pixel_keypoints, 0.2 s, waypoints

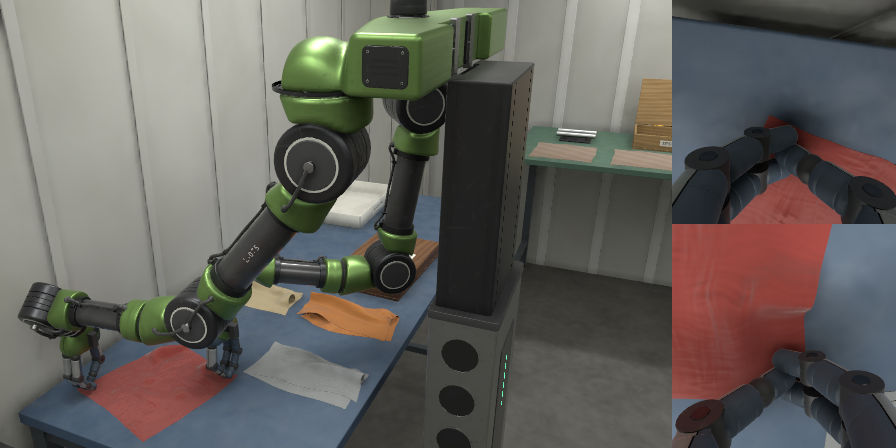R -246 325 1371, 1 92 39, 48 -35 80, 0, tips 0 -1 143, 12 1 145, -12 2 145. L -533 342 1340, 0 93 37, 38 -34 86, 0, tips 0 3 143, 12 0 145, -12 0 145. Base. Camera 1690, -1 -93 -38

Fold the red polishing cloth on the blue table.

R388643511389718509396708513t500516490i500487493m500487494 L245664501257732500250740500t500484491i500513493m500513493 B500500500
